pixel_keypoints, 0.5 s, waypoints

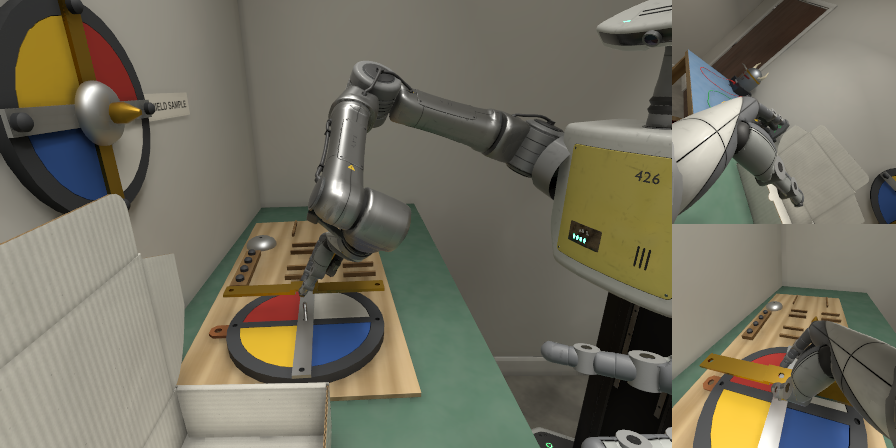R -58 110 712, -53 79 31, 1 -35 94, 15, tips 15 28 134, 16 70 136, 7 49 68, -11 47 60. L 166 115 257, -94 -10 31, 33 -25 91, 104, tips 9 10 133, 25 -112 135, 6 -113 135, -11 -113 131. Base. Camera 452, -4 -94 -34

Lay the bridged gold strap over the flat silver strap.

R503523492468601500469593481t500510498i501492498m500500500r500500500 L910823502721677502769859503 B500500500
